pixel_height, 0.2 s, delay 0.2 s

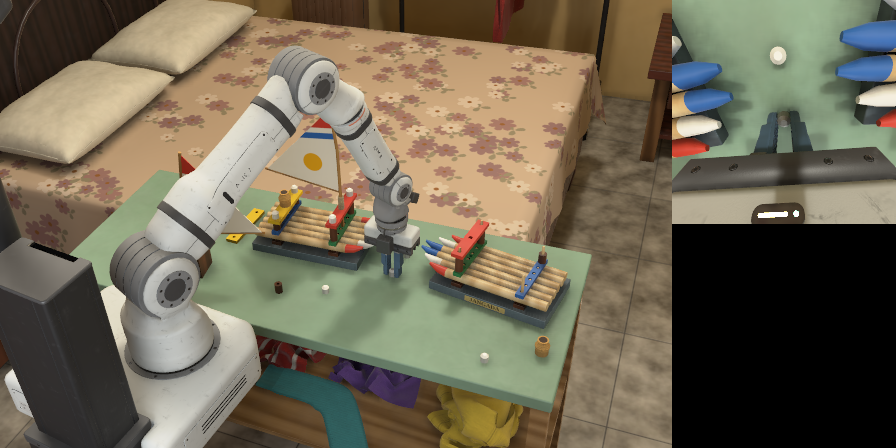R 59 1138 1364, 0 100 1, 88 0 -48, 15. Camera 1154, -3 59 80, 100 6 0

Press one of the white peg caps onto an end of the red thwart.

R395261041500500500485
